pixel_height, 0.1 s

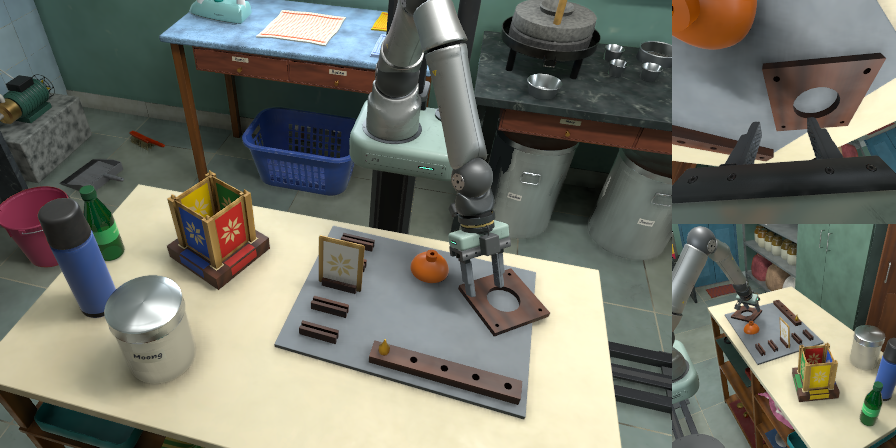R 305 813 710, 19 87 -45, 93 0 38, 57. Camera 884, 1 67 74, 100 -1 0

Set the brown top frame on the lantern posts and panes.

R483287065500500500501
